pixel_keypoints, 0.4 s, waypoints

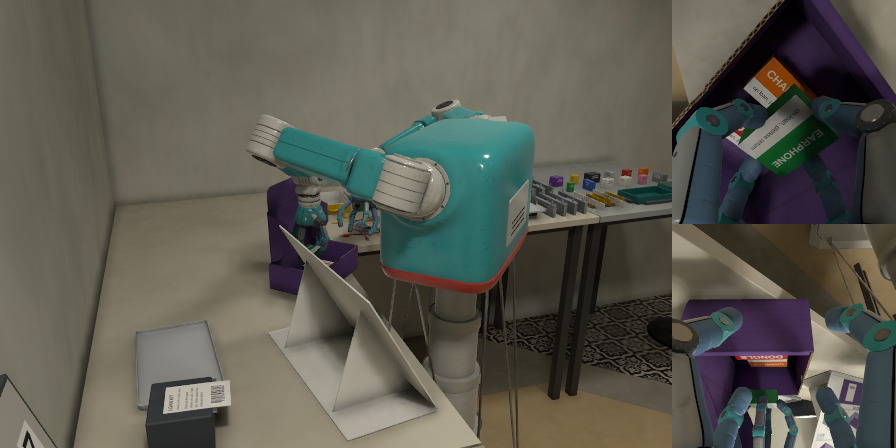R 59 11 1771, -25 96 -15, 32 -6 -95, 80, tips 0 -47 123, 46 0 123, 0 46 123, -47 0 123. L -68 66 1622, 2 94 34, -47 31 -83, 52, tips 0 34 123, 25 0 123, 0 -31 123, -29 0 123. Base. Camera 1538, -1 -94 -34

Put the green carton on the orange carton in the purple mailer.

R528447500513506497524504502t500500500i500500500m500500499r500500500 L473484504470551508480539501t500486495i481500492m500521493r519500493 B500500500
